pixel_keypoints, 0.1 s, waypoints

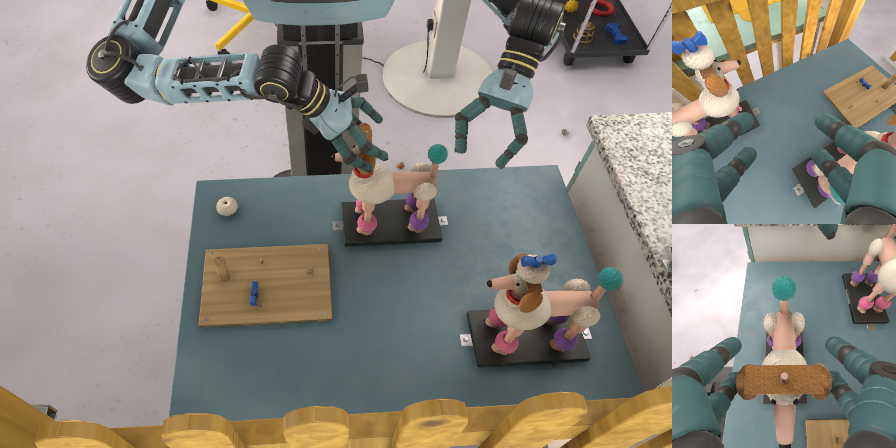R 64 -150 977, 70 38 61, 5 82 -57, 74, tips 19 -45 131, 19 45 131, -19 47 131, -19 -48 131. L 243 -119 900, -33 92 20, -89 -38 27, 54, tips 19 35 131, 19 -35 131, -19 -35 131, -19 35 131. Base. Camera 981, 0 -57 -82

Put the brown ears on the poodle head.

R487334512532354512537413510t500500500i500500500m500459493r500542493 L672288500621381501666405499t500500500i500500500m500500500r500500500 B500500500
